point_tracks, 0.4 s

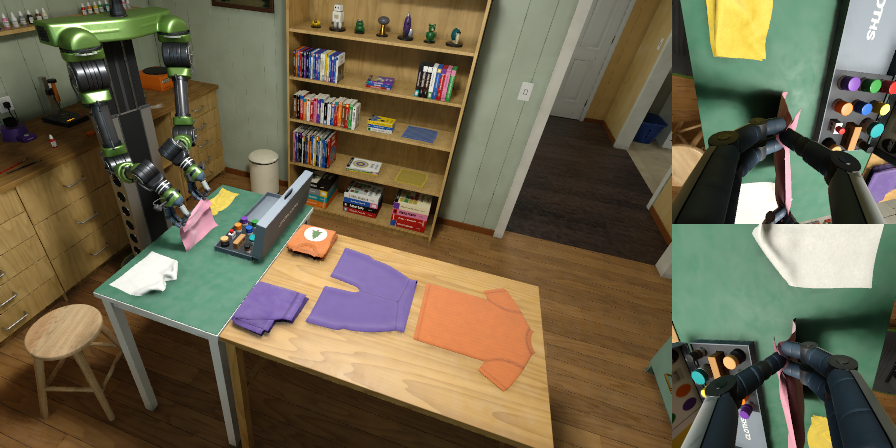R -613 -2 1585, 16 84 51, -94 -3 34, 0, tips 0 -6 142, 12 6 144, -12 5 144. L -573 -112 1716, 16 84 52, 93 5 -36, 0, tips 0 4 141, 12 -7 144, -12 -7 144. Base. Camera 1895, 6 -81 -58
0: (169.8, 195.9, 1.524)
1: (183.1, 222.5, 1.582)
2: (179.0, 222.3, 1.589)
3: (0.000, -0.006, 0.142)
4: (0.012, 0.006, 0.144)
5: (-0.012, 0.005, 0.144)
10: (192.5, 171.6, 1.654)
11: (203.9, 197.0, 1.712)
12: (200.1, 196.8, 1.719)
13: (0.000, 0.004, 0.141)
14: (0.012, -0.007, 0.144)
15: (-0.012, -0.007, 0.144)
base: (0.000, 0.000, 0.000)

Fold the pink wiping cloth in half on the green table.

0: (163.7, 197.3, 1.540)
1: (177.0, 223.6, 1.598)
2: (173.0, 223.4, 1.604)
3: (0.000, 0.010, 0.132)
4: (0.012, -0.009, 0.137)
5: (-0.012, -0.009, 0.138)
10: (187.9, 174.2, 1.671)
11: (199.3, 199.3, 1.729)
12: (195.6, 199.2, 1.736)
13: (0.000, -0.011, 0.133)
14: (0.012, 0.005, 0.138)
15: (-0.012, 0.008, 0.137)
